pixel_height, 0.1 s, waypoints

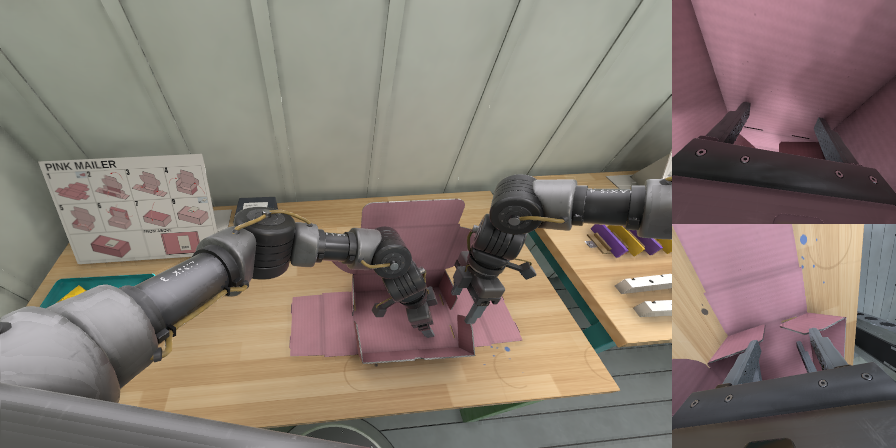R 300 618 285, -4 98 -20, 6 -19 -98, 68. L 228 696 294, 43 90 3, -6 0 100, 90. Base. Head 8 49. Camera 714, 0 76 65, 100 0 0

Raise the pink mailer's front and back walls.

R460301087503500500483 L422314010499500502501 B500500500 E499500
